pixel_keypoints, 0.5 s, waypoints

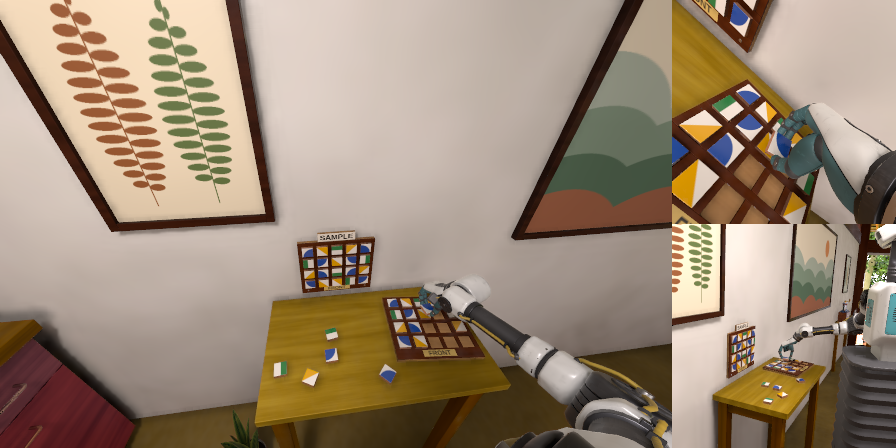R 330 297 799, 0 86 52, -26 -50 83, 33, tips 15 23 124, 23 71 125, 7 71 125, -10 43 56, -22 42 50. Base. Camera 730, 0 -86 -52

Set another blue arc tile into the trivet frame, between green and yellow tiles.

R611591518604633524599619509t502515497i499493499m500493498r500499500l501500500 B500500500
